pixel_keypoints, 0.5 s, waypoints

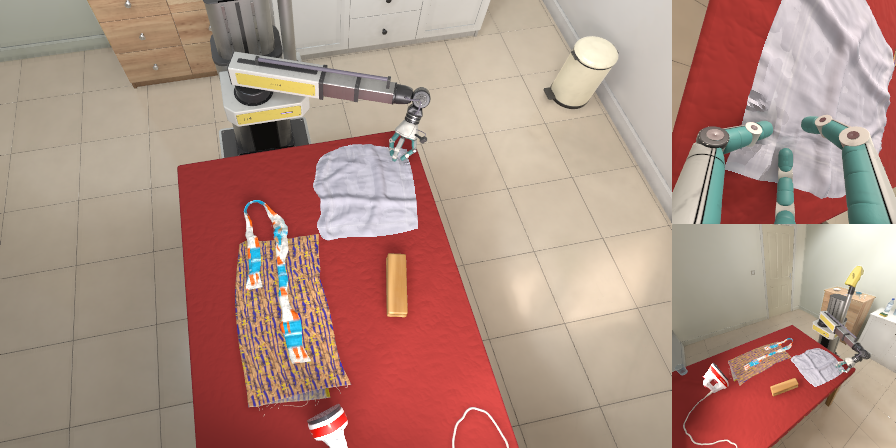R 246 -272 1910, -31 83 46, -95 -21 -25, 37, tips 0 -23 144, 27 16 147, -21 14 145. Camera 1603, 1 -45 -89

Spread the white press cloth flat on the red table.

R571358500568402500551395497t500483503i497499498m493501501
